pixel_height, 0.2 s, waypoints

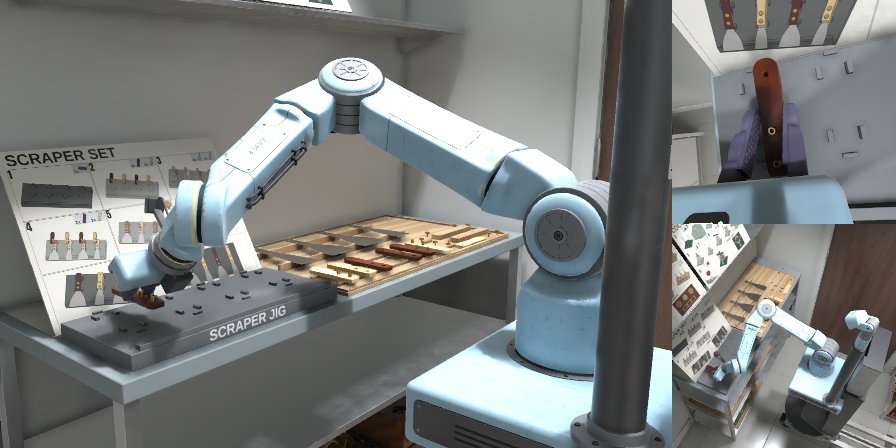R -283 292 949, -57 67 48, 65 1 76, 23. Base. Camera 363, 0 20 98, 100 0 0

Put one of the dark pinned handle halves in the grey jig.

R129301056501500501477
